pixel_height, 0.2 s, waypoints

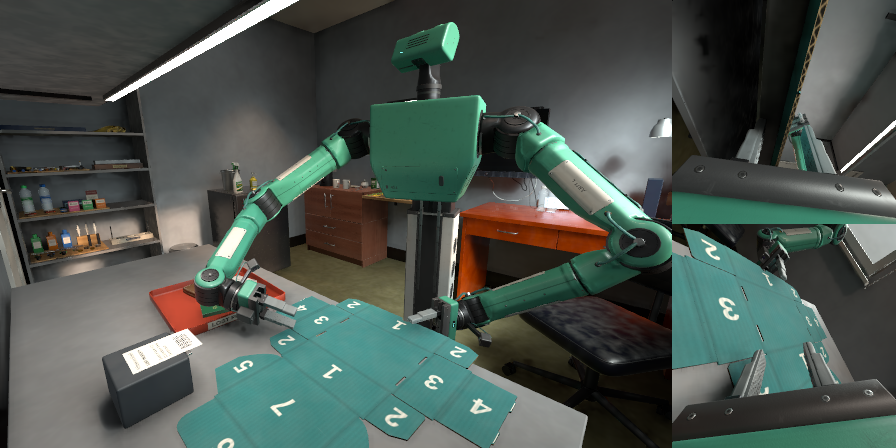R -111 374 643, 94 29 -19, 15 -85 -51, 48. L 180 424 665, -91 -1 -42, 1 -100 0, 44. Base. Camera 429, 0 23 97, 100 2 0

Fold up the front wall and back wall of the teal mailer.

R289316056500500500500 L412328005500500500485 B500500500
